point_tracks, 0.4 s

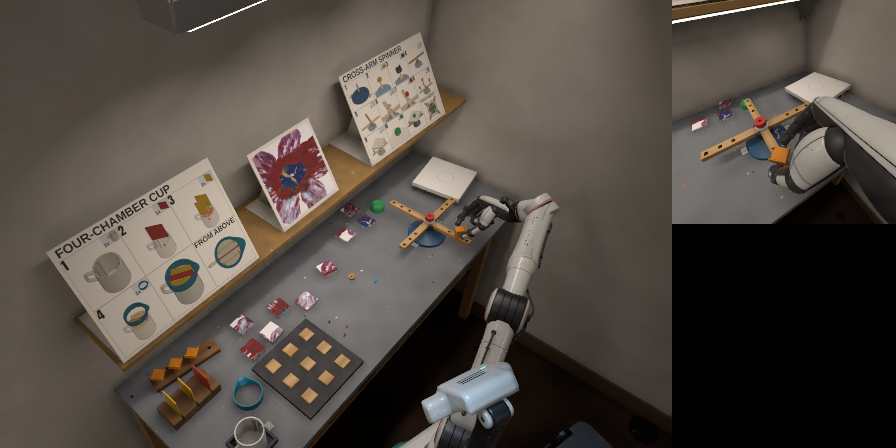R 440 14 1837, -65 61 45, -8 -65 75, 27, tips 21 33 177, 22 100 178, 9 63 103, -14 56 92, -31 56 84. Base. Camera 2202, 0 -71 -70
0: (488.6, 205.6, 1.783)
1: (463.4, 231.5, 1.819)
2: (459.8, 222.7, 1.855)
3: (0.021, 0.033, 0.177)
4: (0.022, 0.100, 0.178)
5: (0.009, 0.063, 0.103)
6: (-0.014, 0.056, 0.092)
7: (-0.031, 0.056, 0.084)
base: (0.000, 0.000, 0.000)

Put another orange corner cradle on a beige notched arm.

0: (489.3, 199.3, 1.767)
1: (464.3, 226.1, 1.803)
2: (460.8, 217.6, 1.839)
4: (0.022, 0.099, 0.178)
5: (0.009, 0.062, 0.105)
6: (-0.014, 0.057, 0.093)
7: (-0.030, 0.056, 0.084)
